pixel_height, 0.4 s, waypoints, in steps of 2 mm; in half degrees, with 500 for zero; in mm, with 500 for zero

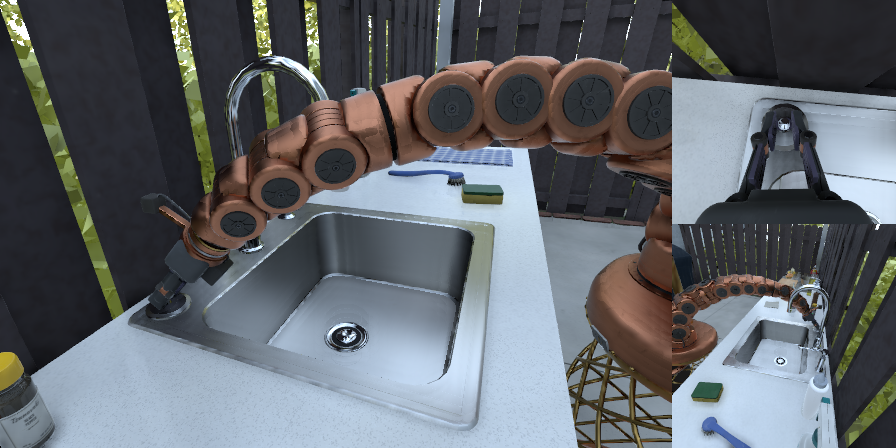R -281 321 484, -67 72 18, 26 0 97, 19. Camera 1261, -2 41 91, 100 5 0

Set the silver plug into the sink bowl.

R168271488500501500482
